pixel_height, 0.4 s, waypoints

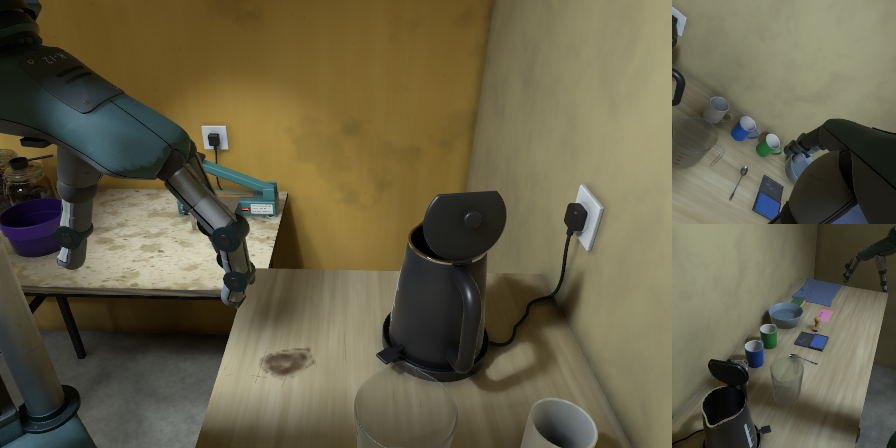R -118 189 265, 0 100 1, 98 0 -22, 96, tips 15 -12 123, 21 106 124, 4 106 125. Camera 632, 0 52 86, 100 0 0

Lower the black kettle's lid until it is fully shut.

R151263443500500500488i496500500m500456485
